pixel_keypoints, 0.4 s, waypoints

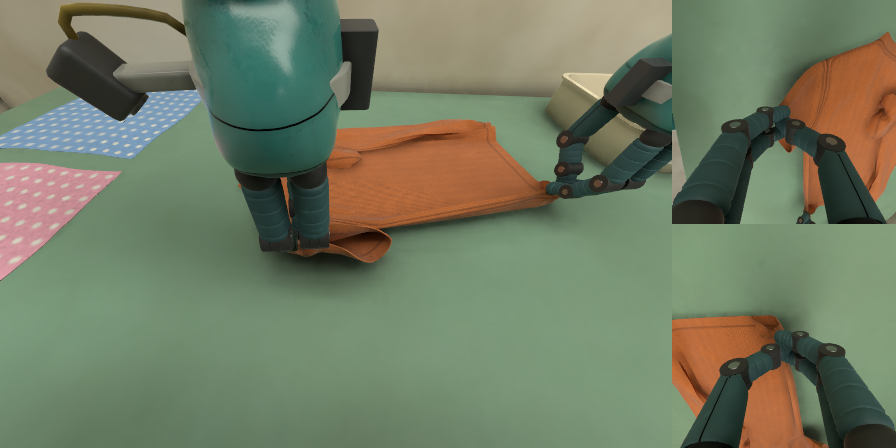R 278 -48 292, -1 58 82, 8 81 -57, 0, tips 0 0 143, 12 -2 144, -12 1 145. L -27 2 199, -1 58 81, -6 -81 58, 0, tips 0 -1 144, 12 -1 146, -12 0 145. Base. Head 0 49. Camera 235, 0 -66 -75

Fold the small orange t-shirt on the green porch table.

R841246501720408500734428490t500514491i500492495m500488494 L428115466t500483489i500514492m500514493 B500500500
